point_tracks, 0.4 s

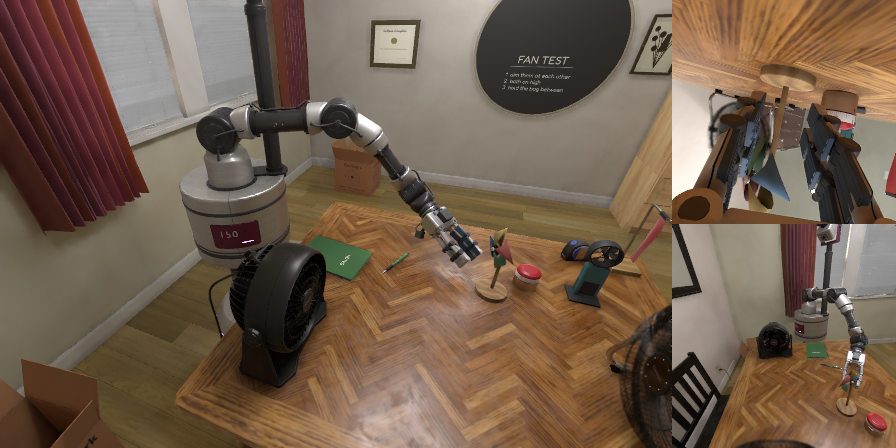R 381 89 937, 53 76 -38, 81 -32 48, 44. Camera 1421, -1 -84 -54
0: (438.7, 222.5, 0.983)
1: (458.6, 257.7, 0.922)
2: (472.2, 249.7, 0.952)

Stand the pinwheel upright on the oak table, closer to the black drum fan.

0: (451.8, 233.3, 0.957)
1: (473.3, 270.3, 0.895)
2: (486.7, 261.6, 0.926)
